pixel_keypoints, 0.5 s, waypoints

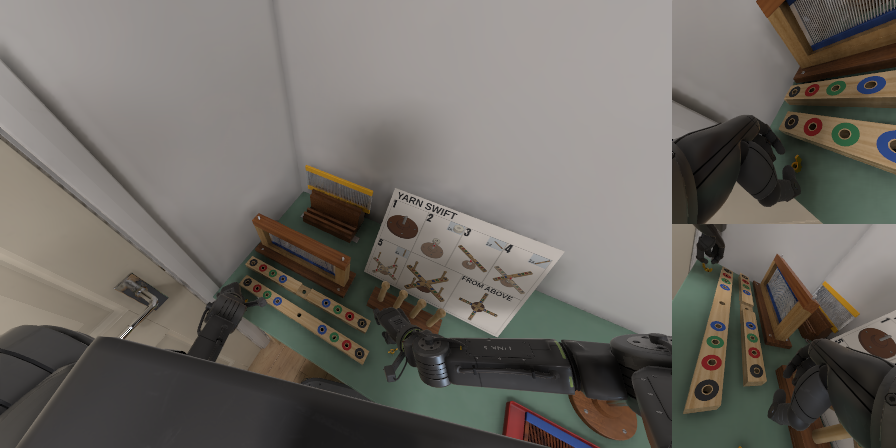R 118 273 668, -9 53 84, -38 -80 47, 9, tips 14 24 90, 15 54 91, 5 37 63, -8 34 55, -18 33 50. L -284 233 774, 0 59 81, 48 71 -52, 9, tips 14 -23 90, 15 -54 91, 5 -37 62, -8 -34 55, -17 -33 50. Base. Head 12 54. Camera 785, 0 -59 -81

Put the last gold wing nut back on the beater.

R566670550561693534552675541t500500500i500500500m500500500r500500501l501500500 L392590500t500500500i500499500m500500500r500501500l500500500 B500500500
